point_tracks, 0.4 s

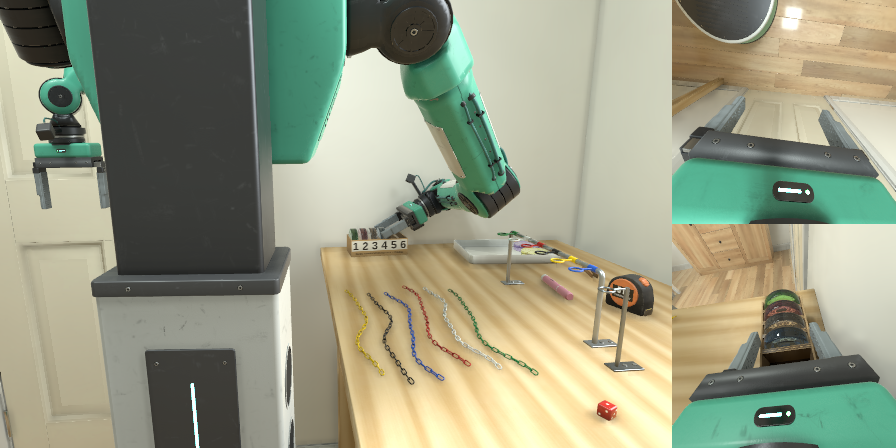R 133 19 1231, -87 49 -2, -14 -20 97, 73. L -539 -44 889, 1 98 20, -100 1 -1, 110. Base. Camera 333, -1 -98 -20
0: (417.8, 208.9, 1.234)
1: (385.6, 233.2, 1.186)
2: (377.7, 226.1, 1.276)
10: (66.6, 142.5, 0.865)
11: (42.8, 201.9, 0.888)
12: (106.1, 201.2, 0.890)
base: (0.000, 0.000, 0.000)

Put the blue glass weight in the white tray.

0: (417.6, 209.0, 1.234)
1: (383.7, 231.7, 1.206)
2: (379.2, 227.6, 1.258)
10: (66.6, 142.6, 0.865)
11: (42.8, 202.0, 0.888)
12: (106.1, 201.3, 0.890)
